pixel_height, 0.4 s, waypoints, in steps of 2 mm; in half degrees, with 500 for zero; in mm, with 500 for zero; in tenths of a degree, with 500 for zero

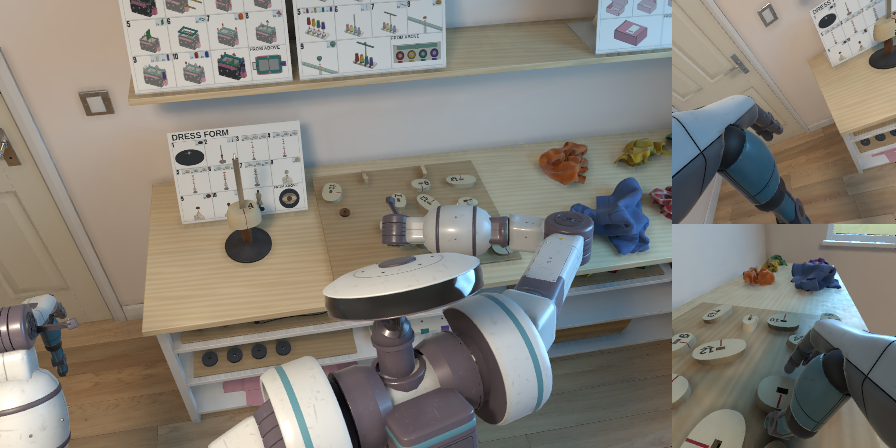R 291 1318 1191, -1 87 50, 99 -5 10, 41, tips 22 15 153, 22 100 155, 9 54 93. L -581 1045 634, 0 100 0, 38 0 -92, 119, tips 22 14 152, 30 -130 154, 6 -130 154. Base. Camera 2150, 1 73 68, 100 -1 0

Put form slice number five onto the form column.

R422234416500500500490t499506500i500491500m500500500 L058339553 B500500500
